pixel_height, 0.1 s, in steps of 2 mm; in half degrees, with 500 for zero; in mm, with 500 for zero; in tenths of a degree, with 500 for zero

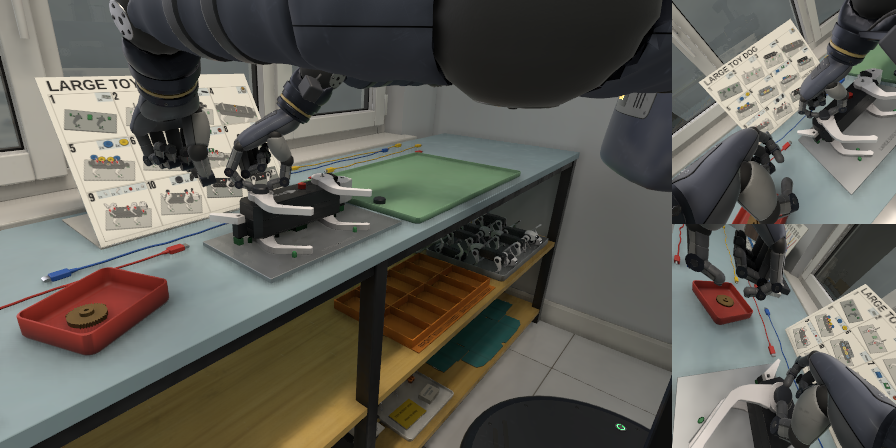R -122 209 668, 0 100 0, -100 0 -4, 11, tips 17 29 107, 18 65 109, 7 45 62, -10 43 56, -22 41 51. L -170 152 517, 14 99 9, 54 0 -84, 12, tips 18 -28 107, 18 -66 108, 7 -43 74, -10 -40 66, -21 -39 60. Base. Camera 1024, 1 37 93, 100 -2 0

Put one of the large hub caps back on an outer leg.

R260190407500500500489t503524486i504477484m500500500r500500500l500500500 L200182436500500500501t500500500i500500500m500500500r500500500l500500499 B500500500
